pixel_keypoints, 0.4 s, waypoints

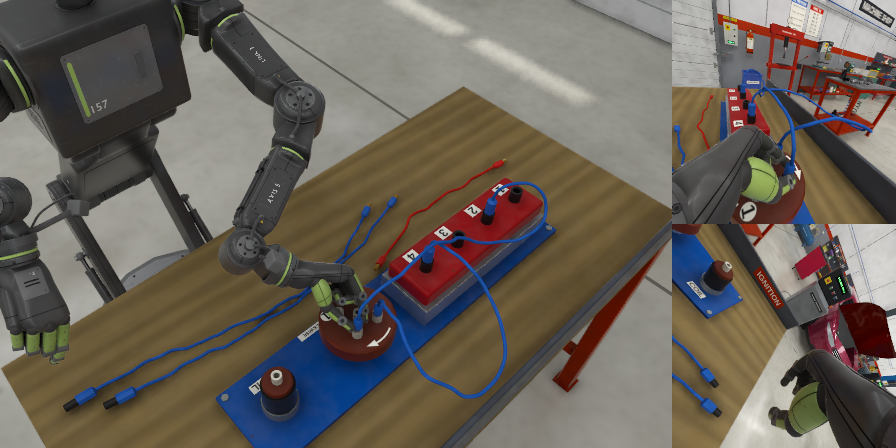R -424 179 877, -26 79 56, 68 56 -47, 19, tips 15 23 124, 15 71 125, 7 43 74, -10 40 66, -21 39 59. L 32 162 1005, 48 87 13, -82 49 -30, 2, tips 16 -36 124, 16 -60 126, 7 -45 62, -10 -44 55, -22 -42 50. Base. Camera 1004, 0 -66 -76

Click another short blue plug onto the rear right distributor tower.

R211592499205666501218695499t500499500i500500500m500500500r500500500l500500500 L483557508513652509521644507t502476490i504526488m500500501r500500500l500500500 B500500500
